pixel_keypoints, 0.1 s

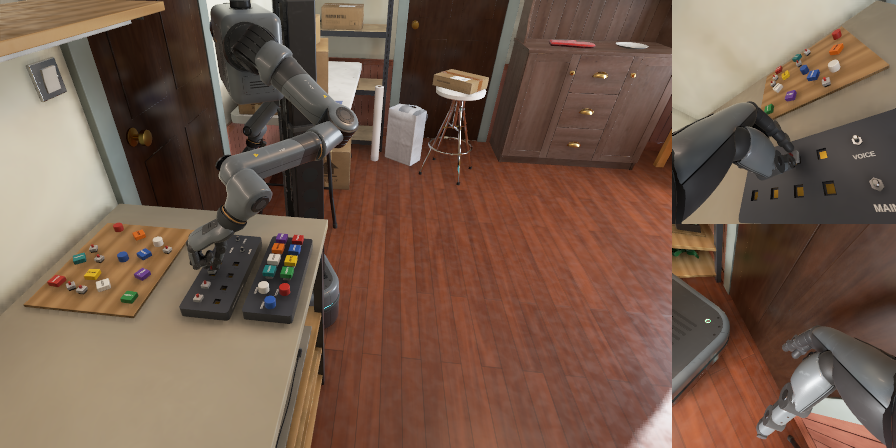R -402 -238 1886, 22 74 63, -90 40 -15, 96, tips 17 -13 122, 29 106 123, 6 107 125, -18 107 121. L -292 95 919, -5 82 57, 97 -9 21, 0, tips 17 -36 124, 24 -57 125, 6 -44 75, -13 -40 67. Base. Camera 1468, 1 -82 -58

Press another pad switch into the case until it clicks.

R406392500 L368501508380563506371565506t500500500i500500500m500500500r500500499 B500500500
